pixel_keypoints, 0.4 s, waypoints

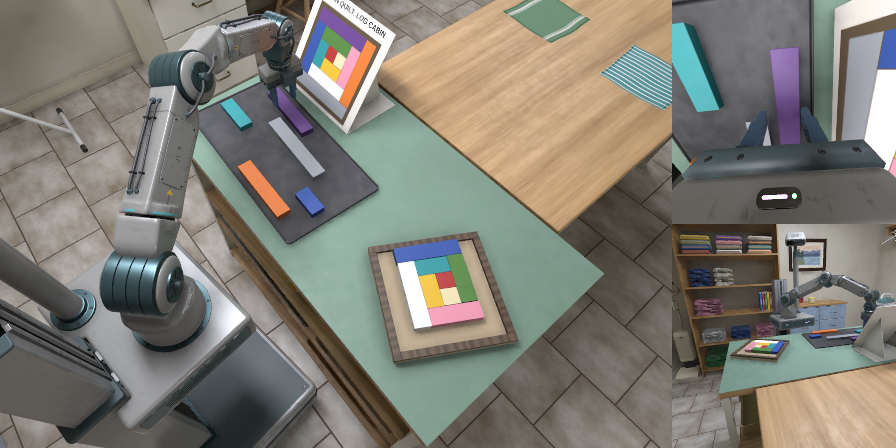R -150 -364 1276, -1 51 86, 82 -48 29, 48. Base. Camera 973, 1 -51 -86

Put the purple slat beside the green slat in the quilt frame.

R446272524441327522460314522 B500500500
